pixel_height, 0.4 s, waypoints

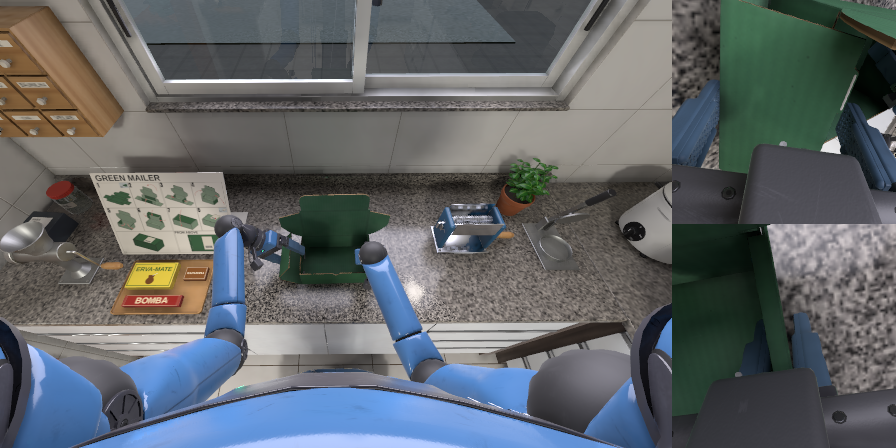R 115 827 429, 7 90 44, 100 -9 2, 17. L -152 769 406, 65 76 3, 76 -65 3, 94. Base. Head -1 56. Camera 850, 0 82 57, 100 0 0

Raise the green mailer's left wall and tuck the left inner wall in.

R367257011503500498498 L298250103500500496499 B500500500
